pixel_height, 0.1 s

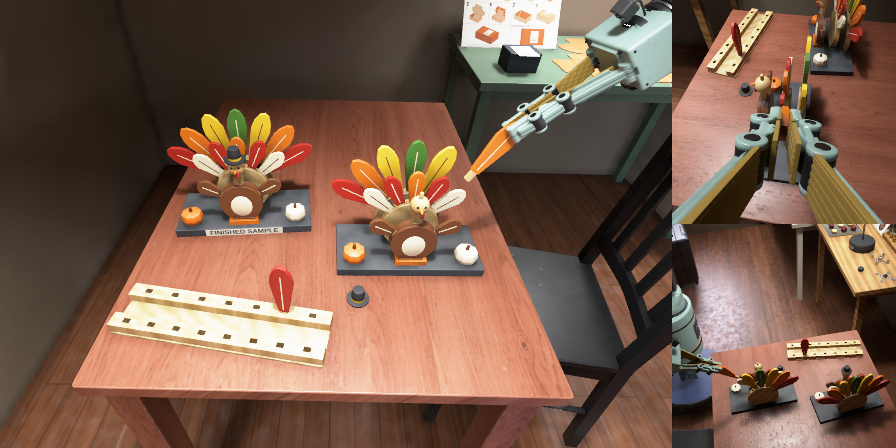R 330 328 649, -75 65 -10, -5 10 99, 6. Base. Camera 616, 1 65 76, 100 -2 0

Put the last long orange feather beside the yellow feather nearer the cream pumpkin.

R503140249508503508494 B500500500
